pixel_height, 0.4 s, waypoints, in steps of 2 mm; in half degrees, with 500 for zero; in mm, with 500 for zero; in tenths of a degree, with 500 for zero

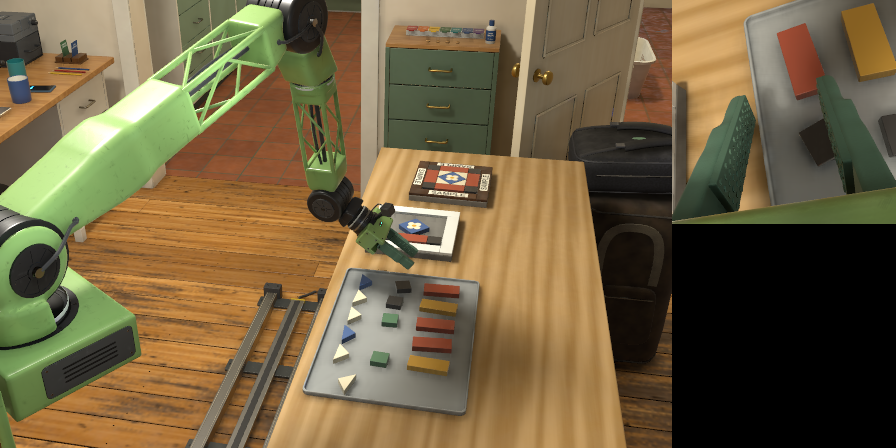R 168 990 1590, 79 58 -20, -25 0 -97, 45. Base. Camera 1886, -1 49 87, 100 1 0

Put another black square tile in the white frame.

R399284437500503501500 B500500500
